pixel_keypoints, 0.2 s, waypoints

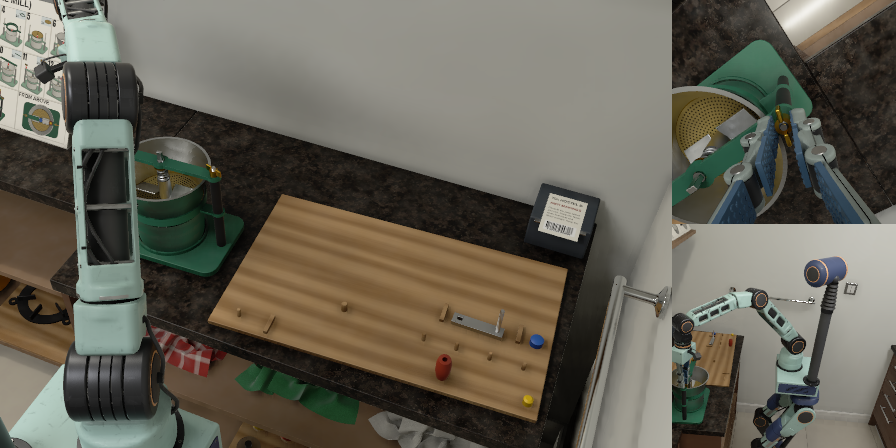R -422 -167 1516, -2 70 72, -76 -48 44, 15. Base. Camera 2013, 2 -71 -71

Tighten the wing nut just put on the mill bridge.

R260285500273369501270360499 B500500500
